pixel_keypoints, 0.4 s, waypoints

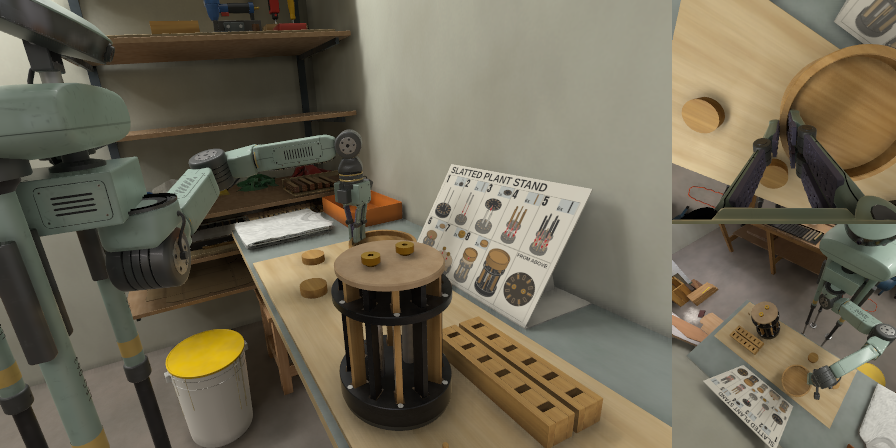R 55 28 1042, 9 94 32, 78 13 -61, 10. Base. Camera 1272, -9 -95 -31

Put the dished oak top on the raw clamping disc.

R517424334518498336525500339 B500500500
